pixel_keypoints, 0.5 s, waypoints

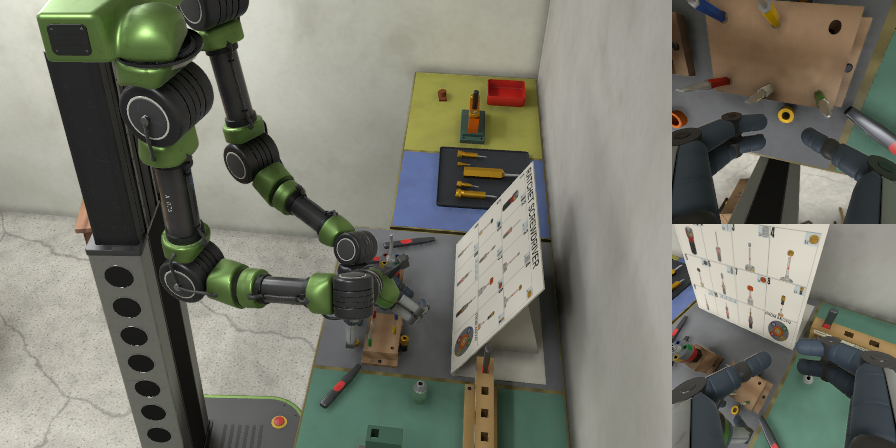R 165 158 1600, 72 31 62, 38 57 -73, 23, tips 0 -21 130, 12 20 130, -12 20 130. L 42 254 1826, 3 67 74, -12 74 -66, 33, tips 0 26 130, 12 -24 130, -12 -25 130. Base. Camera 2223, -2 -78 -62

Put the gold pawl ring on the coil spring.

R539591500t500500500i500500500m500500500 L517632514517689515519665512t500501500i500500500m500500500 B500500500
